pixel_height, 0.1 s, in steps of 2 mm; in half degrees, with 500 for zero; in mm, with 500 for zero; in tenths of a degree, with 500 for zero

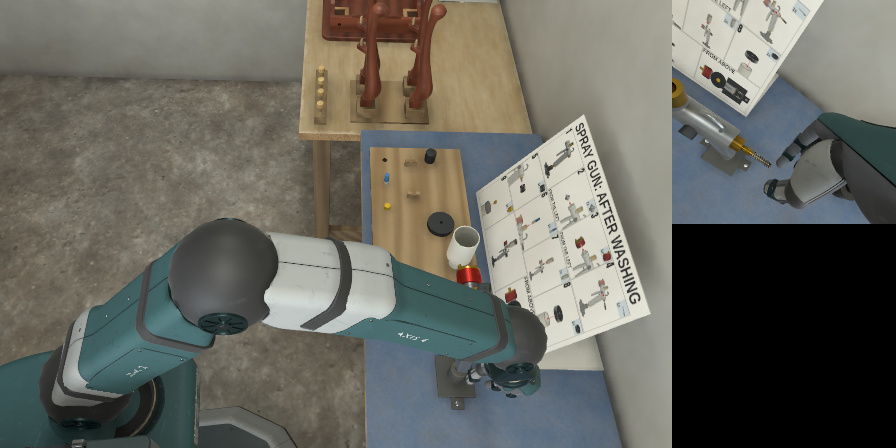R 248 842 266, -39 92 9, 91 40 -11, 9, tips 15 29 124, 15 64 125, 6 44 74. Base. Camera 1831, 2 83 55, 100 -2 0

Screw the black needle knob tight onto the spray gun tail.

R475376497500498500500t500499500i500500500m500500500 B500500500
